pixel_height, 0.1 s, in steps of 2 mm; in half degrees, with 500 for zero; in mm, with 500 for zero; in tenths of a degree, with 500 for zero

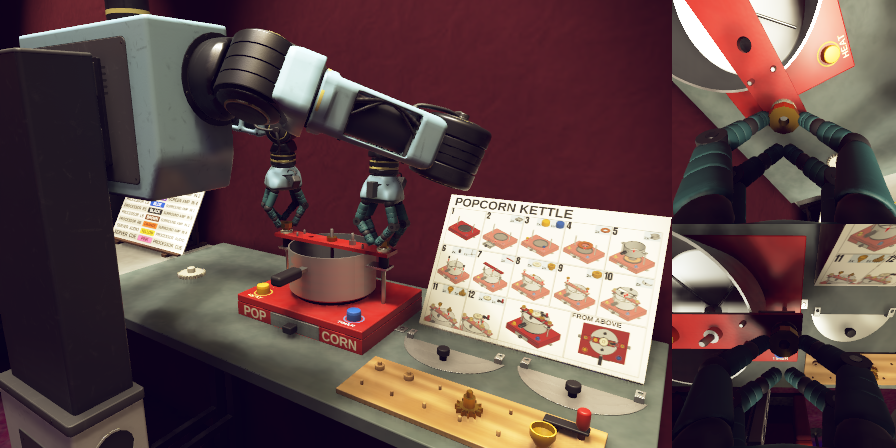R 87 283 973, -5 100 -6, 82 1 -57, 25, tips 19 -20 131, 19 21 131, -19 8 127, -19 -10 127. L -130 283 1160, -4 100 8, -90 0 -43, 25, tips 18 20 131, 19 -21 131, -19 -7 126, -19 6 126. Base. Camera 1301, 0 25 97, 100 1 0

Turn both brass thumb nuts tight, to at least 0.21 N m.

R377238509500532500485t500508497i500488496m500502500r500498500 L285218509500533500485t501487496i500520493m500503499r500496498 B500500500
